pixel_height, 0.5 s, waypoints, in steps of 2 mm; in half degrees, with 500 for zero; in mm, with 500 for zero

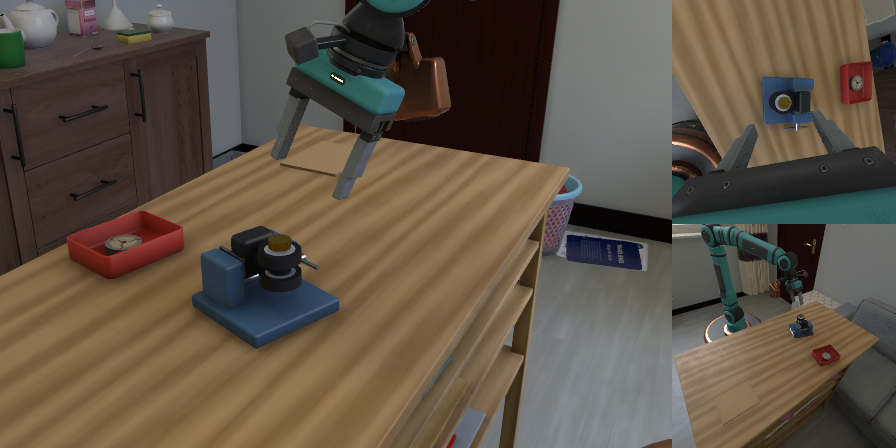R -23 273 769, -37 93 3, -78 -32 53, 77. Camera 1246, 0 40 91, 100 -1 0

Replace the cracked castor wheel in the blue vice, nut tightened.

R311165487500500501503
